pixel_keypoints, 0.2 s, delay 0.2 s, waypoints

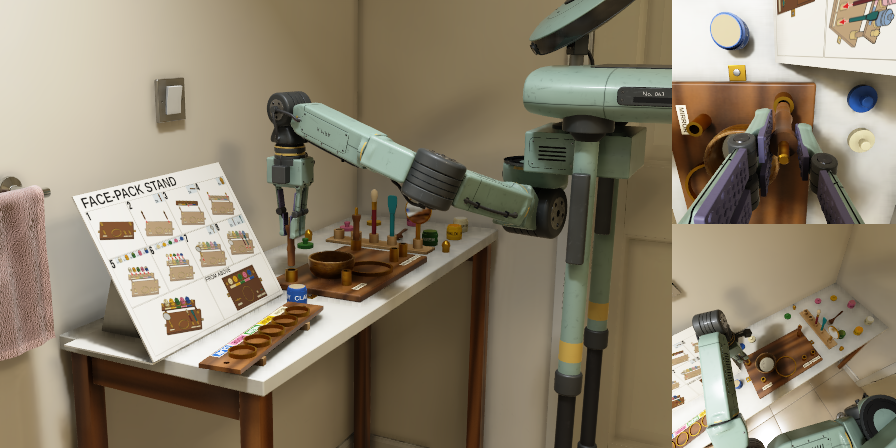R -94 8 1763, 0 97 22, -88 -11 46, 19. Base. Camera 1324, 0 -98 -22

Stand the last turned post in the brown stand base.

R455429502460514504448512501 B500500500
